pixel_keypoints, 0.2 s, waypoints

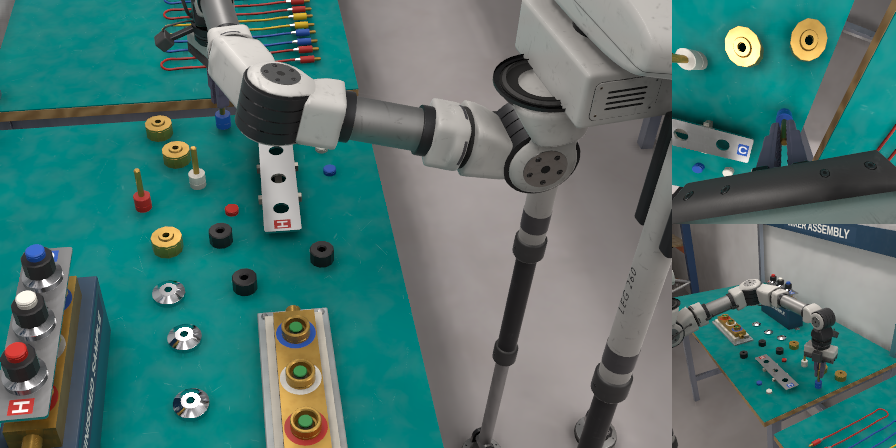R -202 -220 1566, -1 74 67, -59 -54 60, 9. Base. Camera 959, 0 -74 -67

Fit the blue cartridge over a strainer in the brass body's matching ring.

R380224477389320480383312477 B500500500
